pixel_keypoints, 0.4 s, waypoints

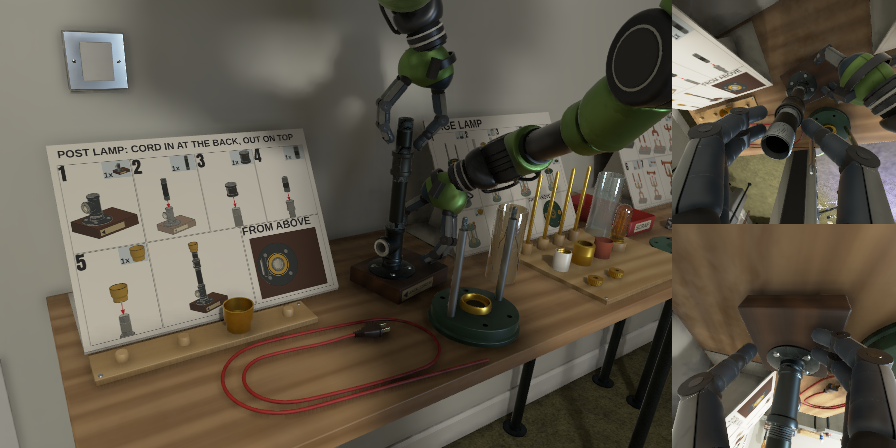R 150 41 982, -46 86 23, 66 50 -56, 60, tips 0 -39 145, 12 38 146, -12 38 147. L 114 -146 858, -27 91 32, 95 20 23, 37, tips 0 28 145, 12 -26 146, -12 -27 146. Base. Camera 451, 5 -93 -36

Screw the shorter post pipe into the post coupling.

R609457499561519501596558496t500500500i500520501m500500500 L585260516577372516558367489t500500500i500500500m500501500 B500500500
